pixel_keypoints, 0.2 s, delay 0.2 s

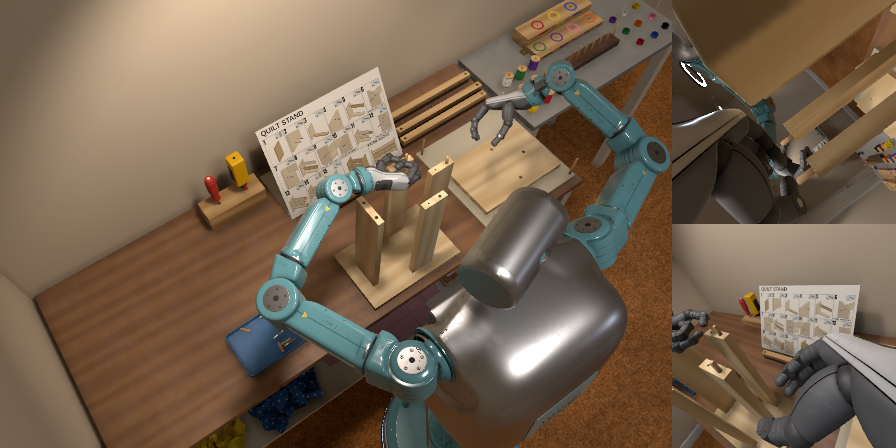R 372 -215 1520, -37 92 14, -73 -39 56, 38, tips 15 20 124, 21 74 125, 4 73 125. L 167 -159 1475, 41 -68 61, -91 -38 18, 6, tips 18 -32 106, 18 -62 108, 6 -44 74. Base. Camera 2397, -2 -51 -86

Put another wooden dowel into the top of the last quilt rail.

R667302500659376499636364501t500499500m500500500 L534466476538415486558422483t498519505i498482503m500500500 B500500500
